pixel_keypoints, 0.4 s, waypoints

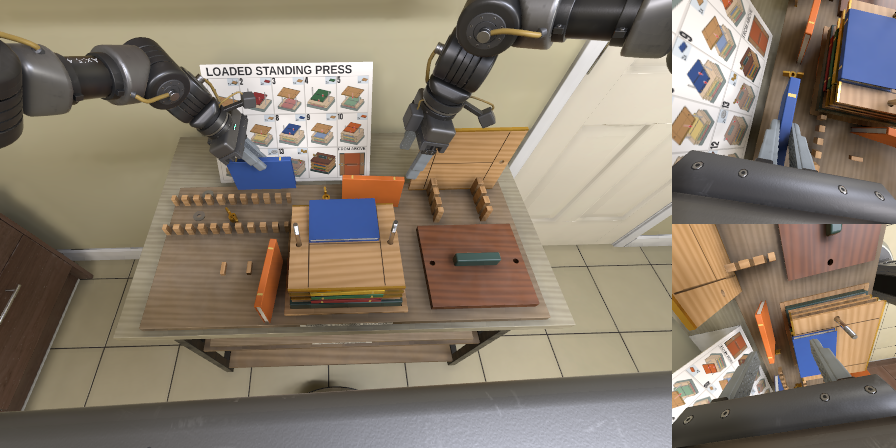R 147 -132 658, -22 53 82, 4 84 -54, 70. L -174 -143 754, 49 43 76, 2 87 -50, 14. Base. Camera 720, 0 -55 -84

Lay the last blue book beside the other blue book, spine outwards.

R673275544623340505628358548 L362411347419438375420418356
